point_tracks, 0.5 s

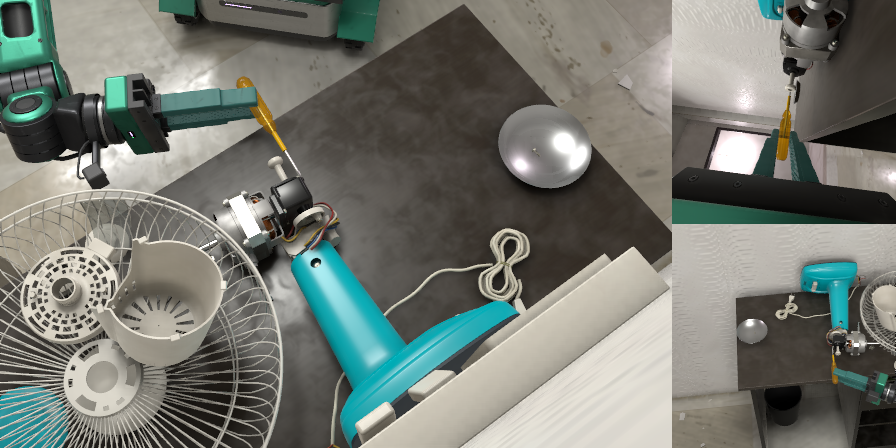R -111 -154 964, 99 -12 1, 3 32 95, 19. Camera 901, 0 -35 -94
0: (154.7, 113.4, 0.963)
1: (246.1, 94.8, 0.945)
2: (250.4, 109.4, 0.983)

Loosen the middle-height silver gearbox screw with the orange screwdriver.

0: (154.4, 111.7, 0.964)
1: (246.8, 97.5, 0.955)
2: (248.9, 104.9, 0.974)
